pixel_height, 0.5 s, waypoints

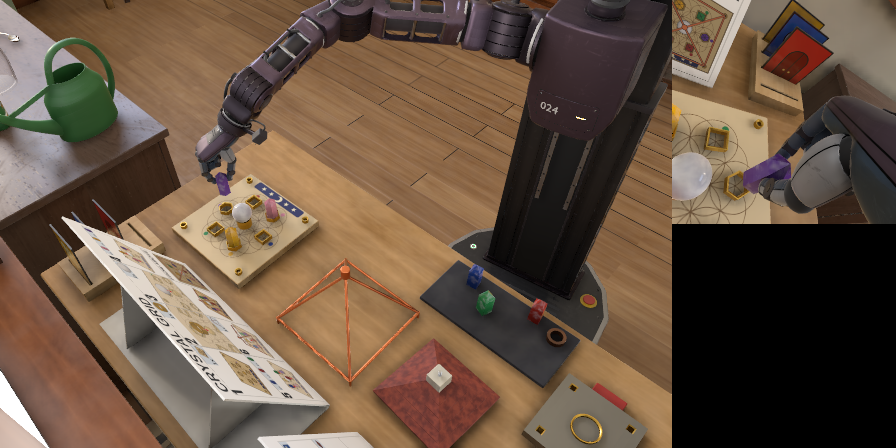R -268 767 819, 1 100 0, -96 1 -28, 9, tips 13 23 104, 13 53 105, 5 38 53, -8 35 47, -18 35 43. Base. Camera 881, -3 75 67, 100 5 0

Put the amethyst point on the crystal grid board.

R220189078499501501491t501515496i502485495r500500500l500500500 B500500500
